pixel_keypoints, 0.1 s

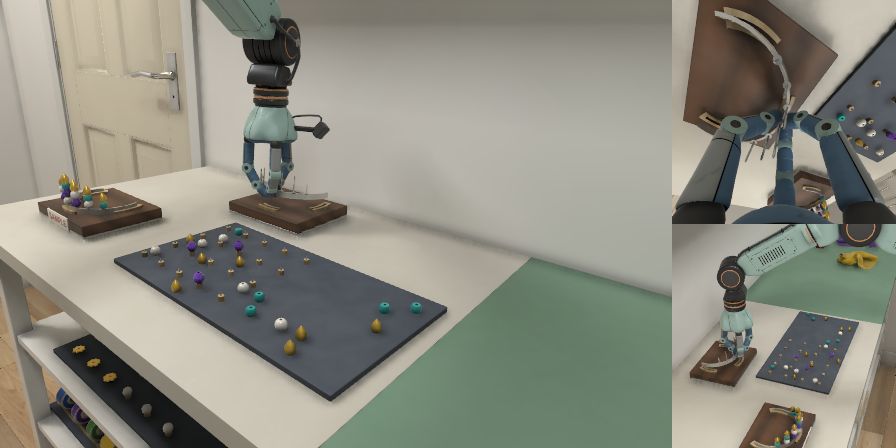R -120 -61 851, -6 95 32, -63 21 -75, 0, tips 0 -11 146, 4 3 144, -4 4 145. Base. Camera 303, 4 -94 -35

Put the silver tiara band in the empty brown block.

R434352497436450498428453499t500511494i491494494m510493493 B500500500
